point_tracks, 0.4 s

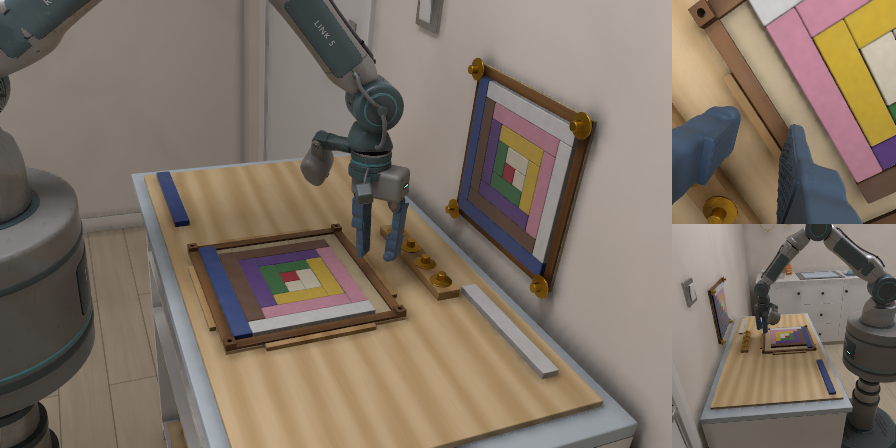R 51 40 1117, -2 89 45, -90 -22 39, 34. Base. Camera 1446, 6 -87 -49
0: (369.0, 180.3, 1.063)
1: (380.8, 250.7, 1.107)
2: (351.0, 243.1, 1.128)
base: (0.000, 0.000, 0.000)

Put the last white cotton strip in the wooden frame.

0: (444.7, 200.2, 1.029)
1: (452.6, 267.5, 1.086)
2: (419.4, 267.4, 1.082)
